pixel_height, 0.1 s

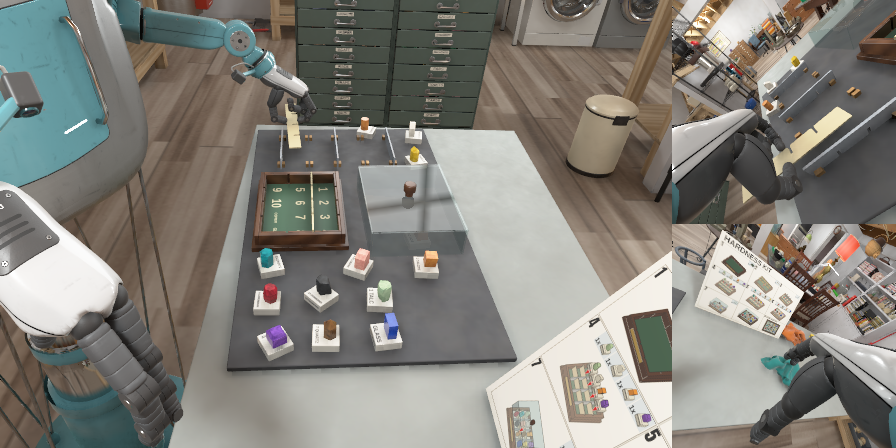R -151 290 207, 0 100 0, 86 0 -52, 96, tips 15 -12 123, 21 106 124, 4 106 125. L -86 548 1076, 2 100 0, -100 2 -9, 12, tips 17 -27 107, 18 -64 108, 7 -44 65. Base. Camera 584, 2 62 79, 100 -2 0

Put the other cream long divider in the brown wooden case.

R097370295 L292115056500500500496t500498499i501504498m500500500 B500500500
